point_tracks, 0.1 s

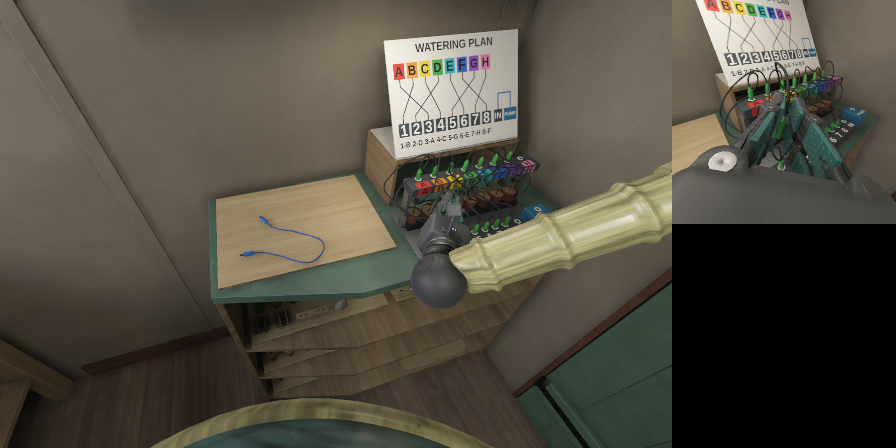R 244 -38 658, 35 -56 75, 88 46 -6, 10. Base. Camera 1519, 0 -72 -70
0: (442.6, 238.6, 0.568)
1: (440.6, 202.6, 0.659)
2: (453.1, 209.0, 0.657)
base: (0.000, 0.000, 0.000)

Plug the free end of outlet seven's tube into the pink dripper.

0: (469.4, 229.0, 0.571)
1: (465.9, 194.6, 0.660)
2: (474.5, 198.5, 0.659)
